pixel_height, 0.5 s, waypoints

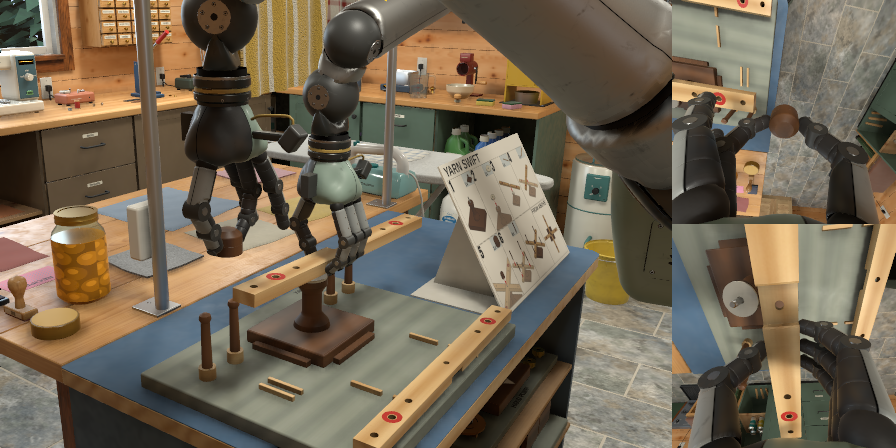R -9 355 944, -2 100 0, 84 1 -55, 30, tips 0 -25 144, 23 23 147, 0 23 146, -23 23 147. L -118 250 732, 0 100 1, -48 1 -88, 27, tips 0 24 145, 23 -79 145, 0 -21 146, -23 -79 145. Base. Camera 548, 0 31 95, 100 -2 0

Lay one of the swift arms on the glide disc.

R295254183502500496485t500523491i500487496m500489496r500488496 L226233298500500500486t500485494i500500500m500523491r500500500 B500500500
